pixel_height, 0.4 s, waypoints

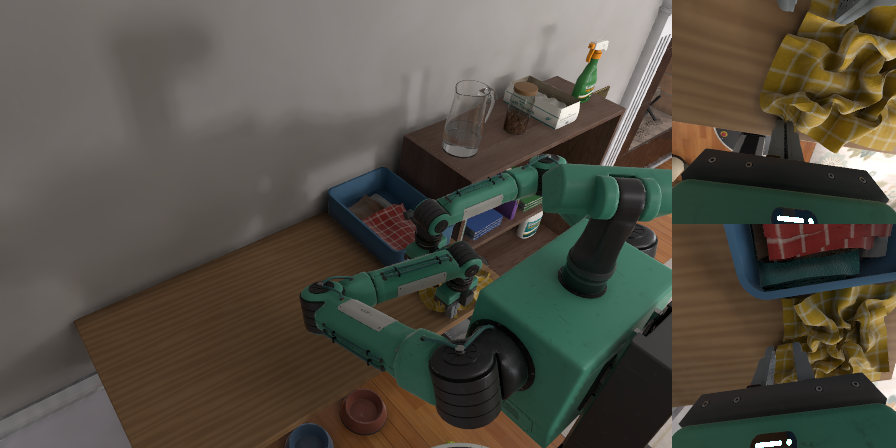R 278 1093 1047, 2 100 3, 78 -3 62, 26. L 356 1145 953, 4 100 4, 78 -6 62, 2. Base. Camera 1158, 3 66 75, 100 -4 0

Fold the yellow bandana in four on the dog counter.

R410271043499499500506 L450312009500500500501 B500500500
